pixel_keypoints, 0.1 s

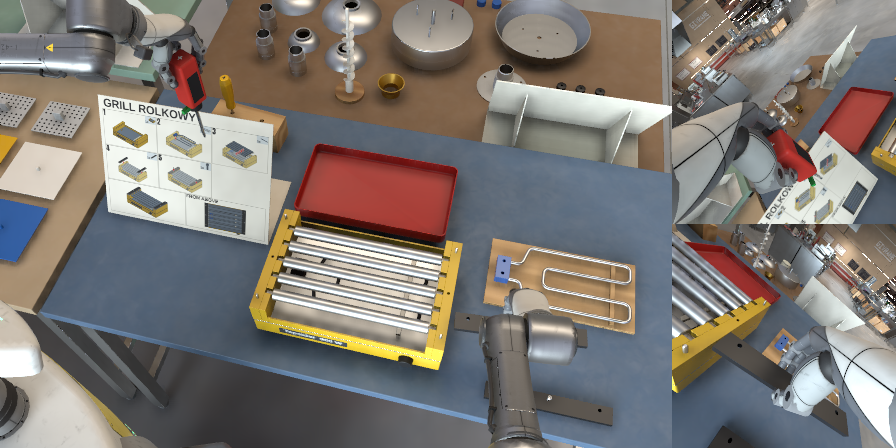R 340 200 1213, 4 55 84, 15 -83 54, 29, tips 15 28 133, 24 74 135, 7 74 134, -11 73 131. L -280 -280 1164, 4 54 84, -61 68 -41, 36, tips 14 -24 134, 26 -75 135, 7 -76 135, -11 -47 60. Base. Camera 1280, -4 -54 -84

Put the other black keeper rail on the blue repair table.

R691634534678683535678660528t501530489i499483495m500493497r500495499 L332195499341283502356264497t504463487i498519494m499519493r500501500 B500500500
